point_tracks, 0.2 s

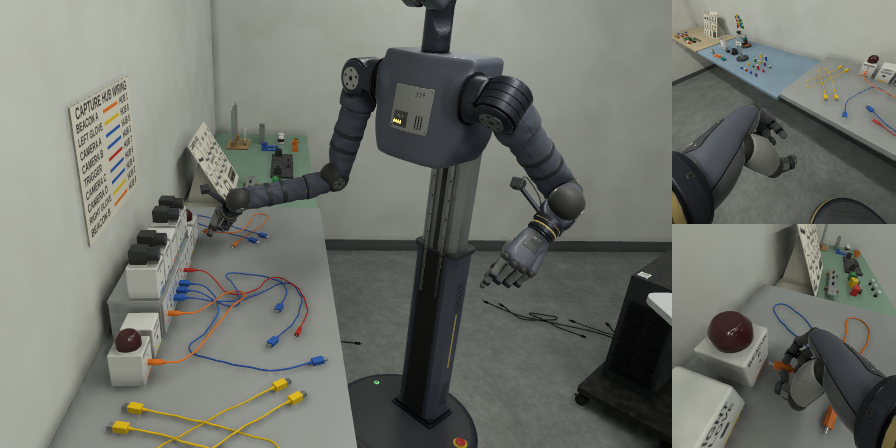R -421 34 1757, -53 79 30, -9 -40 91, 0, tips 17 35 106, 19 56 108, 6 40 64, -10 38 59, -20 38 54. L 318 114 1125, -51 67 54, 44 -34 83, 17, tips 15 -24 124, 15 -69 125, 6 -43 74, -10 -40 66, -22 -39 59. Base. Camera 776, 5 -92 -40
0: (224.2, 204.2, 1.721)
1: (206.6, 234.7, 1.748)
2: (207.4, 232.1, 1.766)
3: (0.017, 0.035, 0.106)
4: (0.019, 0.056, 0.108)
5: (0.006, 0.040, 0.064)
6: (-0.010, 0.038, 0.059)
7: (-0.020, 0.038, 0.054)
10: (526.3, 239.9, 1.060)
11: (488.0, 273.4, 1.140)
12: (484.3, 280.8, 1.110)
13: (0.015, -0.024, 0.124)
14: (0.015, -0.069, 0.125)
15: (0.006, -0.043, 0.074)
16: (-0.010, -0.040, 0.066)
17: (-0.022, -0.039, 0.059)
base: (0.000, 0.000, 0.000)

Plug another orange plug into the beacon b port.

0: (223.5, 204.3, 1.720)
1: (205.9, 234.8, 1.747)
2: (206.8, 232.2, 1.765)
3: (0.021, 0.056, 0.092)
4: (0.023, 0.035, 0.092)
5: (0.005, 0.040, 0.064)
10: (526.5, 240.0, 1.060)
11: (488.1, 273.5, 1.140)
12: (484.5, 280.8, 1.110)
16: (-0.010, -0.040, 0.065)
17: (-0.021, -0.039, 0.059)
